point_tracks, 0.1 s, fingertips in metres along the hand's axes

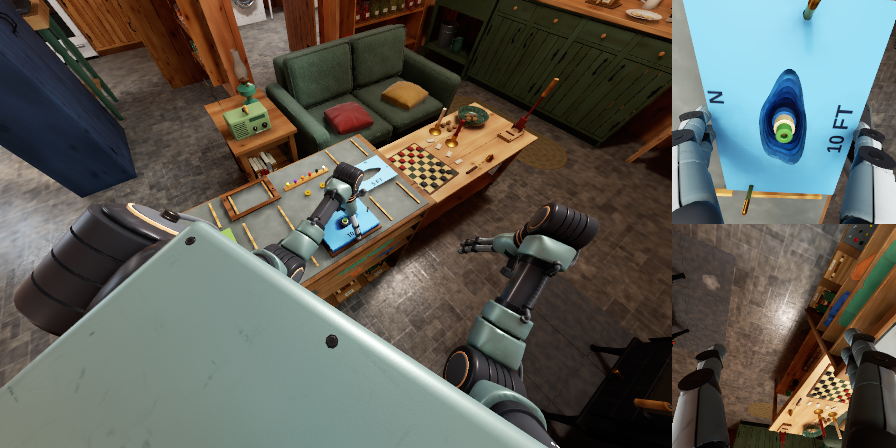R 427 100 620, 8 41 91, -85 -45 28, 126, tips 0 -75 146, 12 74 147, -12 74 147. L 34 -10 839, 0 53 85, 56 70 -44, 126, tips 0 83 141, 12 -82 142, -12 -82 142. Base. Head 32 58. Camera 757, 0 -53 -85
0: (517.9, 245.3, 0.511)
1: (517.7, 272.6, 0.600)
2: (462.8, 246.4, 0.641)
3 thumb: (0.000, -0.075, 0.146)
4 index: (0.012, 0.074, 0.147)
5 middle: (-0.012, 0.074, 0.147)
10: (345.5, 200.7, 0.737)
11: (355.9, 234.5, 0.807)
12: (333.4, 207.1, 0.871)
13 thumb: (0.000, 0.083, 0.141)
14 index: (0.012, -0.082, 0.142)
15 middle: (-0.012, -0.082, 0.142)
base: (0.000, 0.000, 0.000)
head: (0.560, 1.014)

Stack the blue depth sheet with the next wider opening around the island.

0: (517.9, 245.3, 0.511)
1: (517.7, 272.7, 0.600)
2: (462.7, 246.4, 0.641)
10: (345.5, 201.3, 0.740)
11: (355.9, 234.9, 0.810)
12: (333.4, 207.6, 0.874)
13 thumb: (0.000, 0.082, 0.142)
14 index: (0.012, -0.081, 0.142)
15 middle: (-0.012, -0.082, 0.143)
